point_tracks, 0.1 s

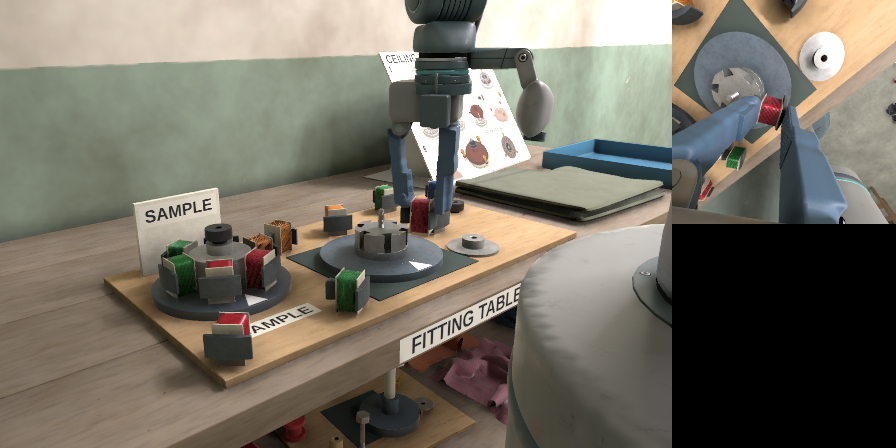R 127 -27 720, 1 95 30, 94 9 -33, 30. Camera 292, -1 -95 -31
0: (439.8, 104.1, 0.684)
1: (416.2, 199.7, 0.728)
2: (456.2, 202.8, 0.712)

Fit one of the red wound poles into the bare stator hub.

0: (438.5, 107.7, 0.687)
1: (419.8, 203.2, 0.729)
2: (451.6, 205.3, 0.716)
